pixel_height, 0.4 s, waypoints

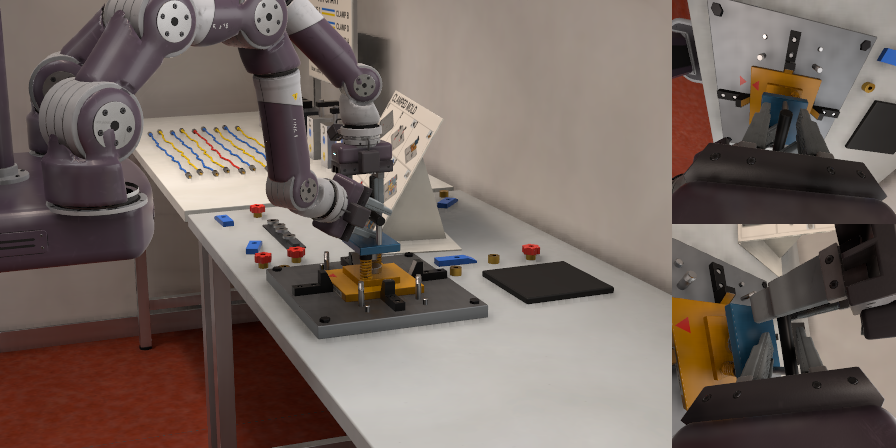R 62 454 1738, 60 42 68, 44 -88 16, 34. L 40 451 1775, 2 100 -3, 95 0 32, 38. Base. Camera 592, 0 26 97, 100 1 0

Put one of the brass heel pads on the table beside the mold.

R353211165500500500501 L361184192500500500500 B500500500
